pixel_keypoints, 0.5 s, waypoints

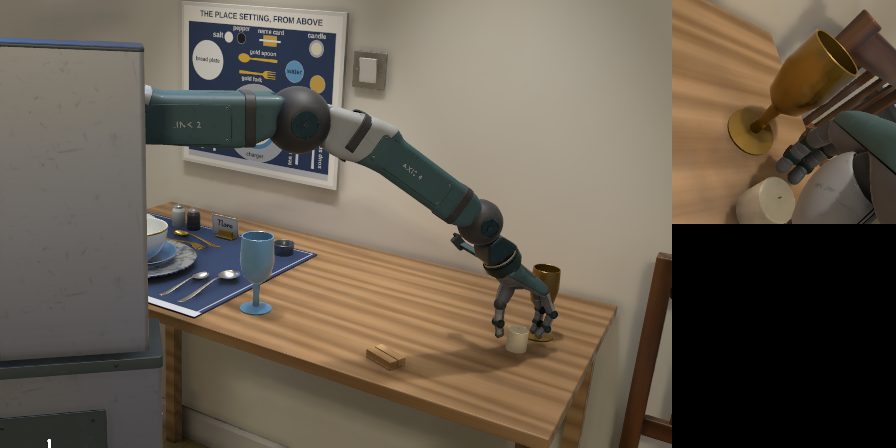R 328 190 1312, -7 96 28, 96 -1 28, 57, tips 15 11 124, 21 83 125, 4 83 126. Base. Camera 583, 6 -95 -29

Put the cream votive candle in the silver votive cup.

R690563500664658501696655499t500505500i500495500m500495500 B500500500
